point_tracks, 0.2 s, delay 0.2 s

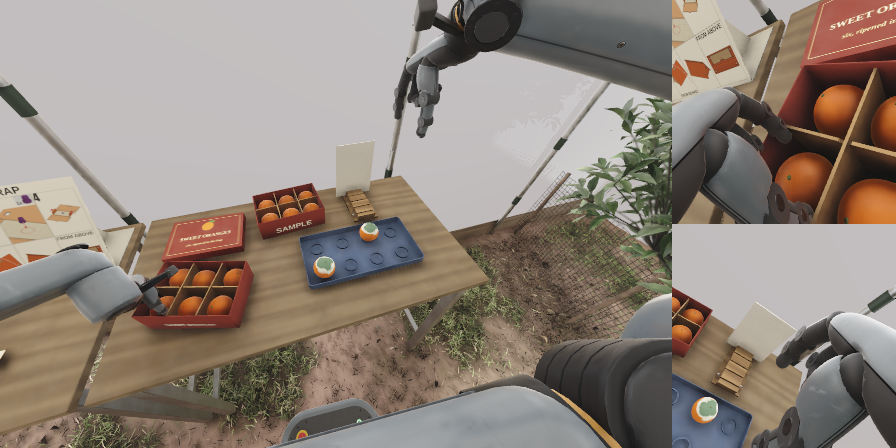R 143 -198 422, 0 69 73, -19 -71 67, 43, tips 17 6 124, 27 86 125, 6 44 75, -13 40 67. L -463 201 578, 1 69 73, 80 43 -42, 39, tips 16 -11 124, 27 -88 125, 6 -45 63, -13 -42 56. Base. Head -12 47. Camera 640, 0 -69 -73
0: (430.7, 35.2, 0.334)
1: (418.5, 124.8, 0.400)
2: (404.3, 111.5, 0.443)
3: (0.017, 0.006, 0.124)
4: (0.027, 0.086, 0.125)
5: (0.006, 0.044, 0.075)
6: (-0.013, 0.040, 0.067)
10: (123.5, 277.1, 0.491)
11: (161.2, 307.5, 0.566)
12: (150.6, 294.4, 0.590)
13: (0.016, -0.011, 0.124)
14: (0.027, -0.088, 0.125)
15: (0.006, -0.045, 0.063)
16: (-0.013, -0.042, 0.056)
base: (0.000, 0.000, 0.000)
head: (-0.202, 0.816)

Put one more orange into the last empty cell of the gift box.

0: (430.5, 35.2, 0.335)
1: (418.4, 124.8, 0.401)
2: (404.2, 111.5, 0.443)
3: (0.016, 0.006, 0.124)
4: (0.027, 0.087, 0.125)
10: (121.0, 275.2, 0.485)
11: (159.9, 306.7, 0.560)
12: (148.4, 292.5, 0.586)
13: (0.016, -0.006, 0.123)
14: (0.027, -0.087, 0.125)
15: (0.006, -0.044, 0.070)
16: (-0.013, -0.041, 0.061)
